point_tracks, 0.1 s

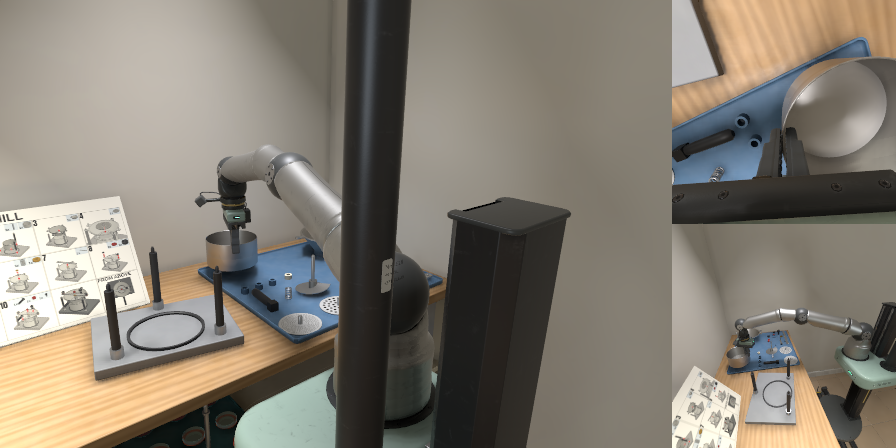R -286 70 1293, -2 96 28, -35 -27 90, 4. Base. Camera 567, 2 -96 -29
0: (232.4, 206.7, 1.259)
1: (235.0, 249.0, 1.282)
2: (233.7, 246.2, 1.304)
base: (0.000, 0.000, 0.000)

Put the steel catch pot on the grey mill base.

0: (228.7, 192.3, 1.227)
1: (231.3, 235.6, 1.253)
2: (230.2, 233.4, 1.271)
